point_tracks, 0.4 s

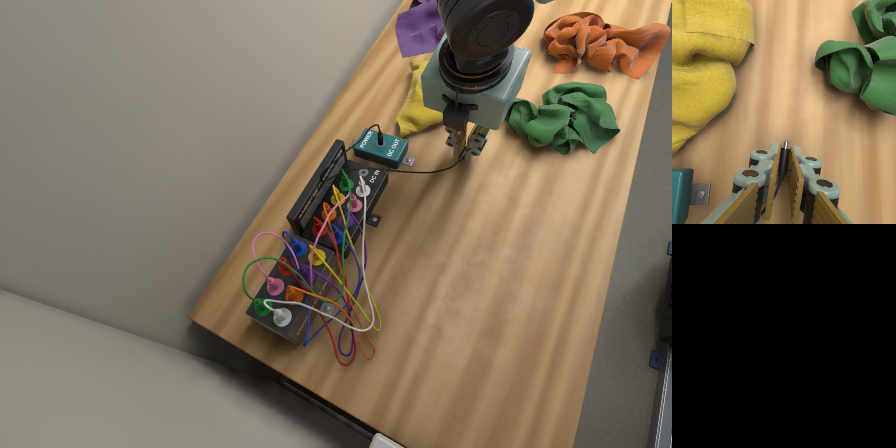R 249 -148 701, 28 26 92, 83 43 -37, 10. Base. Camera 615, -14 -48 -87
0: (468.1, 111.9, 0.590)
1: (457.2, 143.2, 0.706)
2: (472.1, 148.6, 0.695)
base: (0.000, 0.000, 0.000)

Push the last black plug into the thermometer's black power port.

0: (472.1, 114.8, 0.592)
1: (453.3, 147.3, 0.709)
2: (464.0, 146.5, 0.706)
